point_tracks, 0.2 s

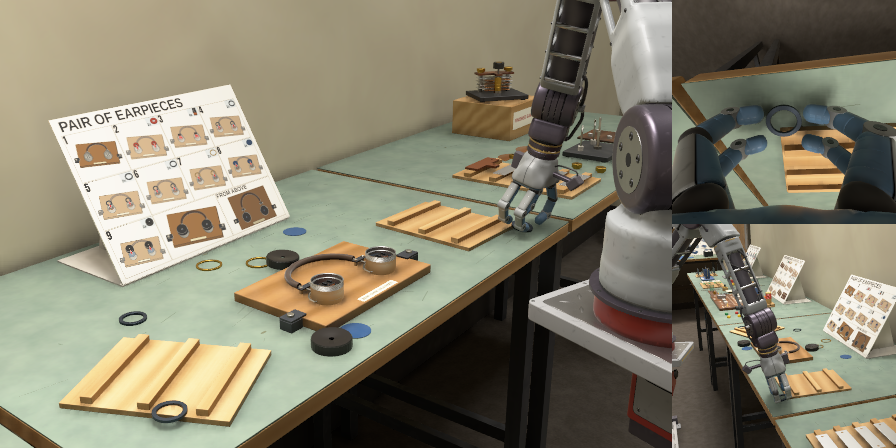R 364 0 1470, -13 87 47, -69 26 -67, 38, tips 19 -27 131, 18 27 130, -18 27 130, -18 -27 131. Camera 1336, -2 -94 -34
0: (537.4, 167.1, 1.413)
1: (529.3, 219.0, 1.489)
2: (513.5, 226.8, 1.450)
3: (0.019, -0.027, 0.131)
4: (0.018, 0.027, 0.130)
5: (-0.018, 0.027, 0.130)
6: (-0.018, -0.027, 0.131)

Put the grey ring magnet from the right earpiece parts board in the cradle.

0: (536.6, 169.5, 1.416)
1: (528.5, 221.2, 1.492)
2: (512.8, 229.0, 1.453)
